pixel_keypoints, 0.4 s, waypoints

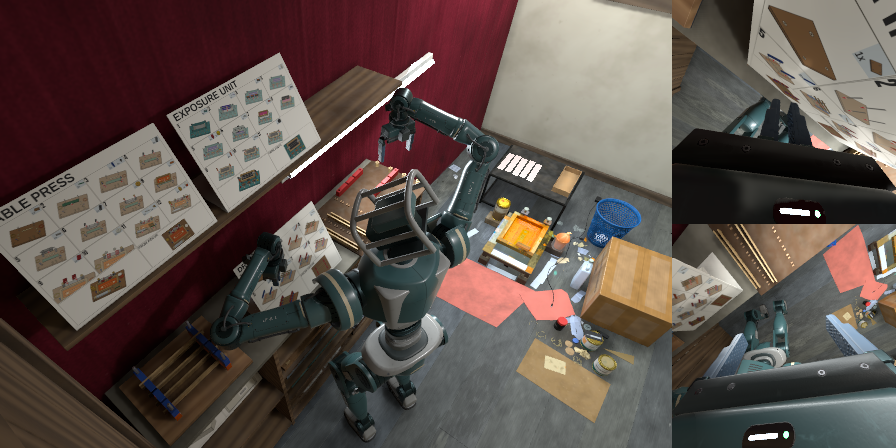R 210 -253 1482, 1 67 74, 85 -40 35, 110. L -211 201 1488, 1 67 74, 15 -73 66, 13. Base. Camera 1430, -1 -67 -74

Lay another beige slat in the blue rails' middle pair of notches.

R561349502543401501572383502 L436552501441577501439588501 B515455503
